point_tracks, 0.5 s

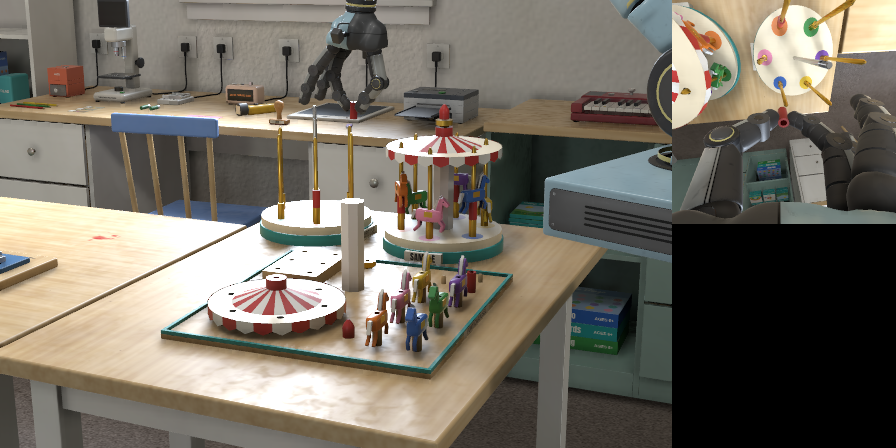R 35 -243 2120, -7 95 31, -85 -22 47, 9, tips 0 -18 175, 30 95 176, 0 14 177, -30 96 176. Base. Camera 575, -1 -97 -26
0: (357.2, 39.3, 2.083)
1: (358.7, 101.3, 2.113)
2: (346.3, 98.9, 2.127)
3: (0.000, -0.018, 0.175)
4: (0.030, 0.095, 0.176)
5: (0.000, 0.014, 0.177)
6: (-0.030, 0.096, 0.176)
base: (0.000, 0.000, 0.000)

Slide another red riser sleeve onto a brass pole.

0: (350.6, 46.0, 2.091)
1: (352.0, 107.3, 2.122)
2: (343.3, 105.9, 2.132)
3: (0.000, -0.008, 0.171)
4: (0.030, 0.094, 0.176)
5: (0.000, -0.003, 0.171)
6: (-0.030, 0.095, 0.176)
